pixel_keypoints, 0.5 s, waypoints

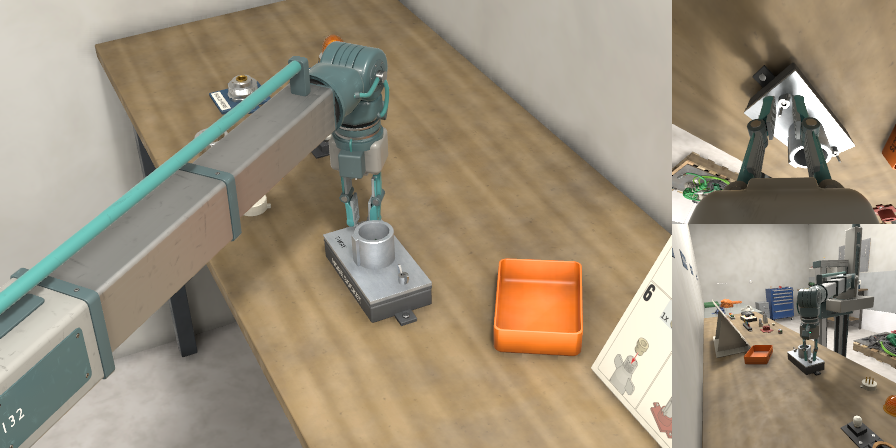R 39 -13 1587, 7 81 58, 96 10 -27, 19. Base. Camera 971, -7 -82 -57

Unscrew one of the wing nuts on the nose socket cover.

R521376500520487495533481505 B500500500
